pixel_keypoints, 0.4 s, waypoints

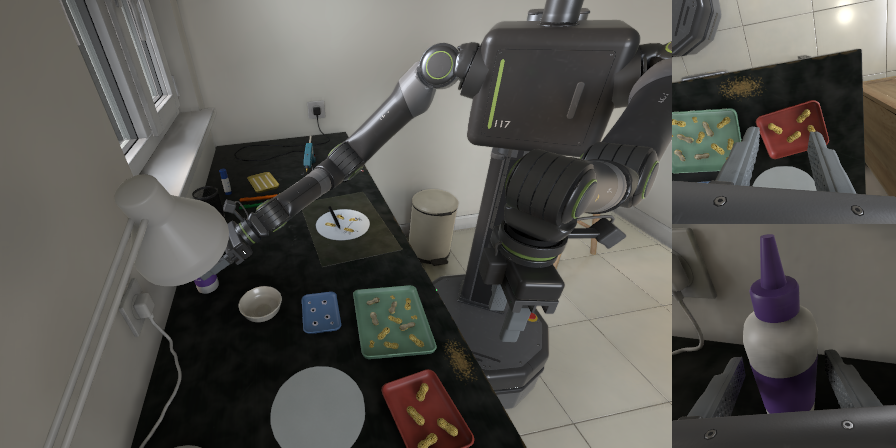R -330 101 861, -81 59 -9, -44 -49 75, 72. L 234 131 487, 5 82 57, -9 58 -81, 44. Camera 632, -5 -82 -57

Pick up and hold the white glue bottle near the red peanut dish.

R403520497366579499361547498 L687539501672666500659612500
